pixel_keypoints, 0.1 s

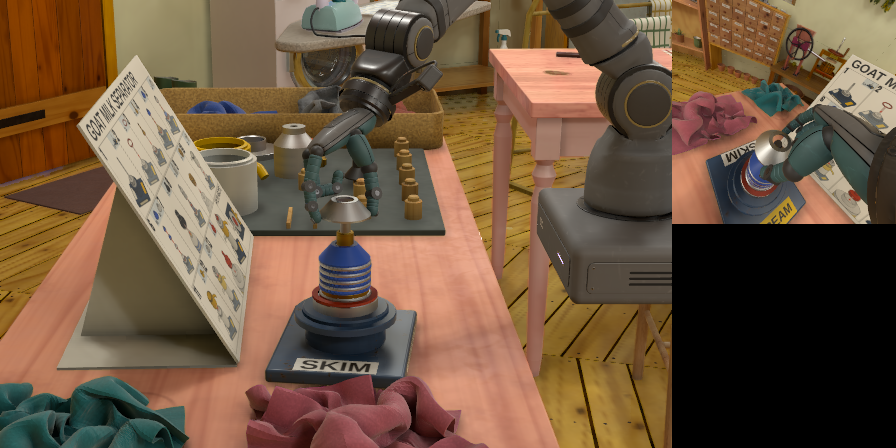R 8 -15 1213, 16 98 -8, -92 12 -37, 35, tips 12 7 104, 13 72 105, 5 37 61. Base. Camera 1343, 0 -95 -31

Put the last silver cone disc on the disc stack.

R490355508528511507485520508t500502500i500498500m500500500 B500500500
